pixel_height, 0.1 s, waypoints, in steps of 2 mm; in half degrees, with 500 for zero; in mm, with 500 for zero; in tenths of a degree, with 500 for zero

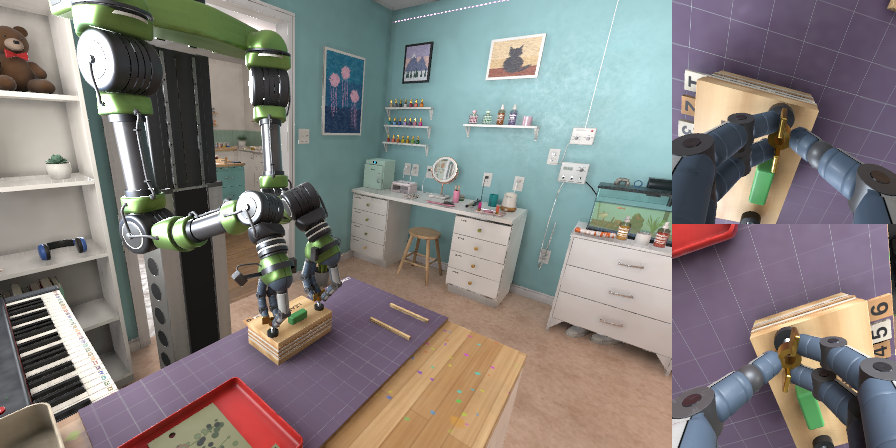R -116 401 597, -4 100 5, -60 -6 80, 5, tips 0 -10 145, 12 15 147, -12 9 146. L -23 402 708, -2 100 -1, 86 1 -52, 6, tips 0 12 145, 12 -11 146, -12 -12 146. Base. Camera 1370, 1 30 96, 100 -4 0

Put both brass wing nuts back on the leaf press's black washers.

R274317484500501499495t500508497i500491497m500493497 L320293484499500500494t500491497i500506498m500508497 B499501500
